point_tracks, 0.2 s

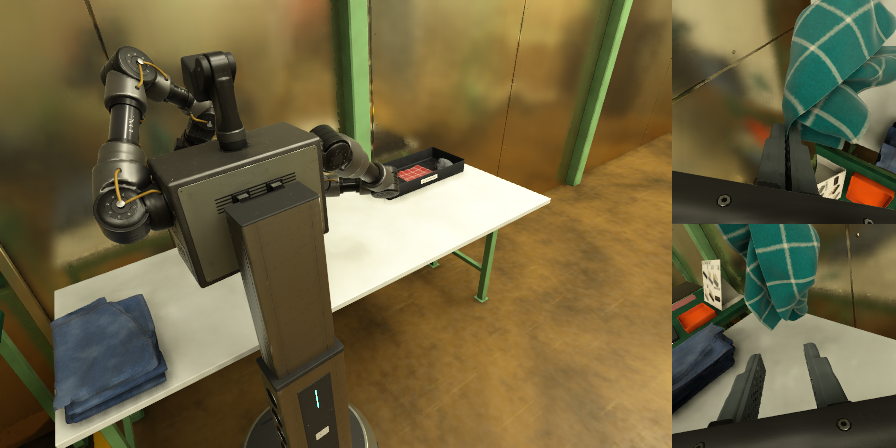R -333 -63 1421, -94 26 22, 9 -45 89, 38. L -531 -203 1348, -58 46 68, 15 87 -46, 2. Base. Camera 964, -7 -84 -54
0: (272.6, 196.3, 1.394)
1: (240.1, 208.9, 1.395)
2: (244.8, 202.3, 1.446)
10: (191.0, 142.7, 1.267)
11: (179.4, 166.2, 1.343)
12: (179.6, 161.1, 1.353)
base: (0.000, 0.000, 0.000)

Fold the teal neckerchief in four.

10: (190.7, 142.7, 1.267)
11: (179.1, 166.2, 1.343)
12: (179.2, 161.2, 1.353)
